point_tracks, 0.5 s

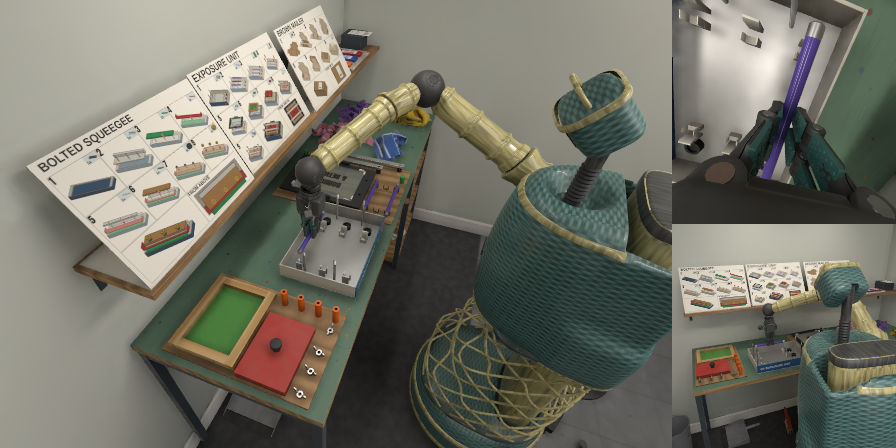R -81 17 1210, -2 74 68, -94 -24 24, 15. Camera 937, 2 -74 -68
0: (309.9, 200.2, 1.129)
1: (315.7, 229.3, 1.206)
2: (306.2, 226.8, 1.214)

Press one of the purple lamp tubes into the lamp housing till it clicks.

0: (310.0, 206.0, 1.148)
1: (313.7, 233.9, 1.226)
2: (308.3, 232.5, 1.231)
